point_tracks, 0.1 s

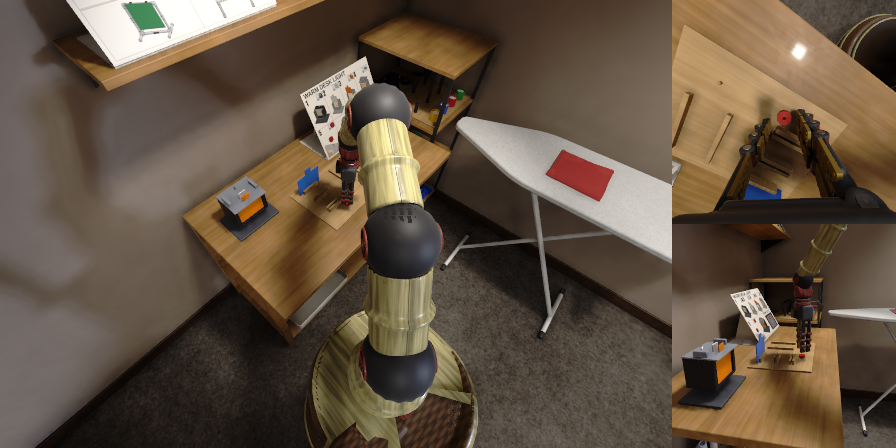R 47 -114 1145, 0 57 82, -13 82 -56, 41. Camera 945, 0 -57 -82
0: (348.0, 172.0, 1.046)
1: (347.7, 188.0, 1.162)
2: (346.1, 199.9, 1.128)

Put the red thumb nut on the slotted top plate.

0: (347.5, 172.1, 1.046)
1: (347.2, 188.1, 1.162)
2: (345.6, 200.1, 1.127)
